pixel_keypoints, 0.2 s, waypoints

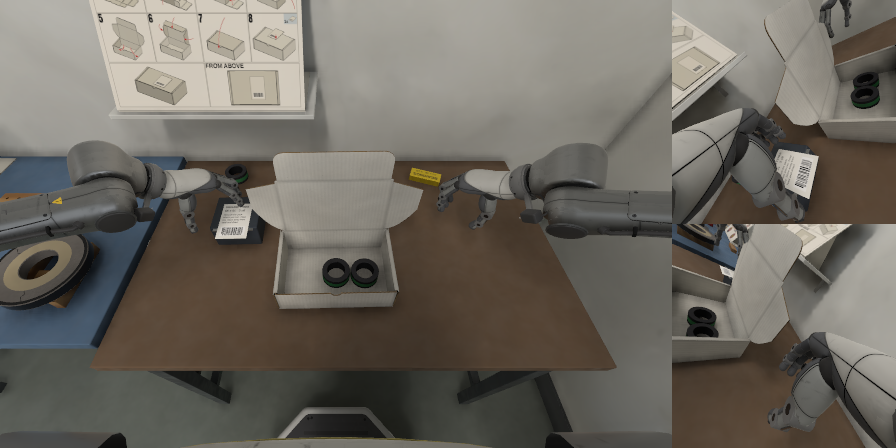R 277 -21 666, -6 57 82, -70 -61 37, 59, tips 12 13 134, 24 88 135, 6 89 135, -12 89 131. L -269 -22 664, 7 58 81, -70 61 -37, 98, tips 9 6 134, 25 -108 136, 7 -108 136, -11 -108 131. Base. Head 0 52. Camera 663, 0 -62 -78

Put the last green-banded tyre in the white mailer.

R643437517635507513603474516t500500500i500500500m500500500r500500500 L358434516360512514403467513t500500500i500499500m500500500r500500500 B500500500 E500500
